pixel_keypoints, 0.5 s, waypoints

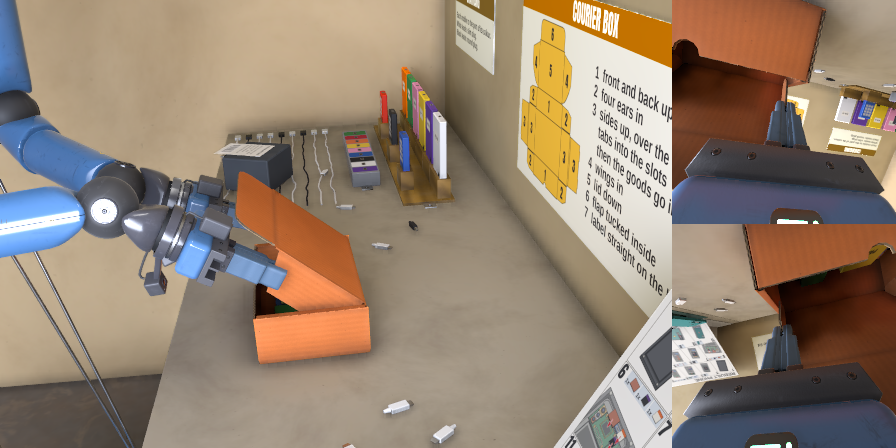R -79 66 948, 89 38 25, -7 -43 90, 2. L -109 -3 1139, 95 23 22, -13 -35 93, 2. Base. Camera 557, -6 -92 -40

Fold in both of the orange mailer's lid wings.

R350524500437588491437565508 L353470501429493499430499503 B500500500
